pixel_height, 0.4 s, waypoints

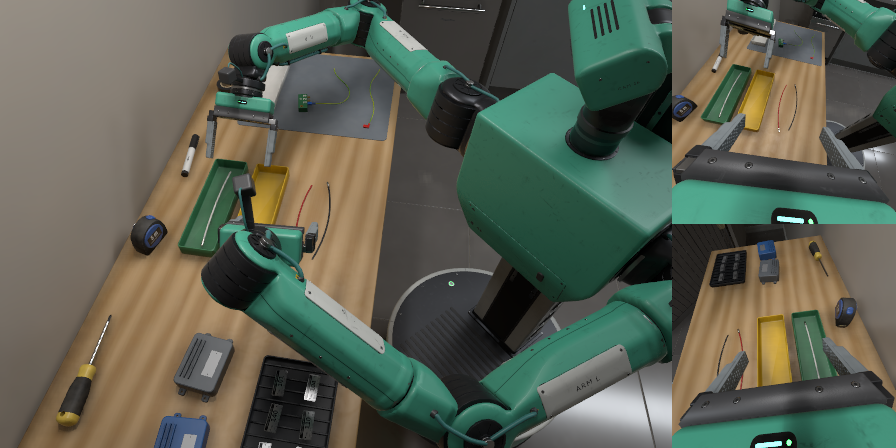R -198 678 679, -15 68 -72, -99 -6 15, 110. L -95 602 445, 8 63 77, 99 0 -10, 110. Camera 830, 0 80 60, 100 0 0

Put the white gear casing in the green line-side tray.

done
